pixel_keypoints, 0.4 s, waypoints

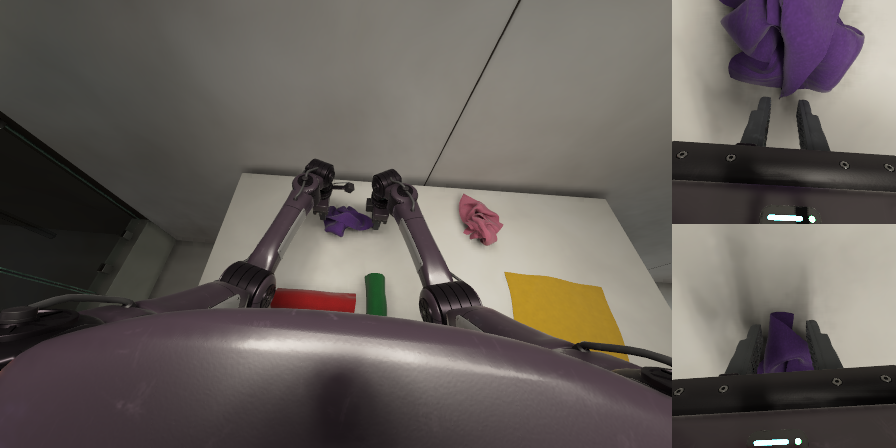R 143 -12 835, 0 50 87, -9 87 -49, 44. L -45 -40 832, 0 50 87, -9 86 -50, 26. Base. Head 5 60. Camera 1639, 0 -50 -87

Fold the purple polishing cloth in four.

R543472530538487526537510527 L486463540 B500500500 E501500
